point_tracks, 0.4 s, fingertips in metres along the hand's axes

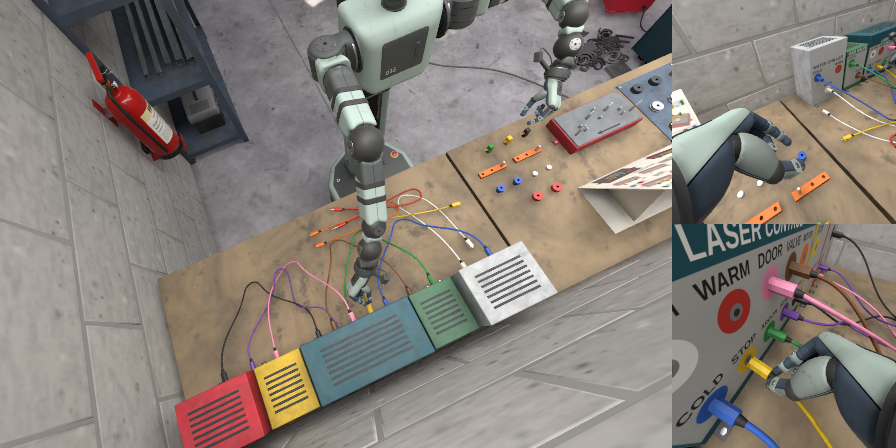R 96 246 999, 46 70 55, -87 49 11, 0, tips 12 29 105, 13 47 106, 6 37 62, -8 34 56. L 589 -328 971, -49 49 72, -34 -87 36, 12, tips 12 -22 104, 13 -57 105, 6 -36 62, -8 -34 55. Base. Camera 1092, -8 -35 -93
0: (348.6, 278.1, 0.934)
1: (368.1, 299.4, 0.998)
2: (362.5, 302.4, 1.000)
3 thumb: (0.012, 0.029, 0.105)
4 index: (0.013, 0.047, 0.106)
5 middle: (0.006, 0.037, 0.062)
6 ring: (-0.008, 0.034, 0.056)
10: (566.2, 85.0, 0.885)
11: (523.6, 112.6, 0.977)
12: (529.5, 120.4, 0.966)
13 thumb: (0.012, -0.022, 0.104)
14 index: (0.013, -0.057, 0.105)
15 middle: (0.006, -0.036, 0.062)
16 ring: (-0.008, -0.034, 0.055)
base: (0.000, 0.000, 0.000)

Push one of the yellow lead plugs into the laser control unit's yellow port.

0: (350.0, 281.1, 0.929)
1: (369.6, 302.4, 0.994)
2: (363.9, 305.4, 0.996)
3 thumb: (0.016, 0.054, 0.094)
4 index: (0.018, 0.022, 0.094)
5 middle: (0.006, 0.037, 0.059)
6 ring: (-0.008, 0.034, 0.053)
10: (566.1, 85.0, 0.885)
11: (523.5, 112.5, 0.977)
12: (529.4, 120.4, 0.966)
15 middle: (0.006, -0.037, 0.062)
base: (0.000, 0.000, -0.001)
